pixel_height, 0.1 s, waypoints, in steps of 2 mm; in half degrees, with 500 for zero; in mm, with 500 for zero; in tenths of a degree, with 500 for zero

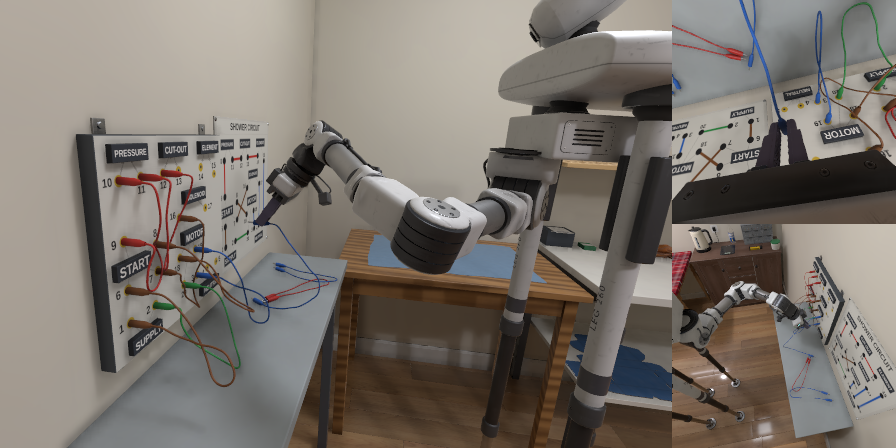R -154 201 822, -57 81 8, -14 -1 -99, 11. Base. Camera 1247, 1 24 97, 100 -6 0

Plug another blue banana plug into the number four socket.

R261244496500500501490 B500500500
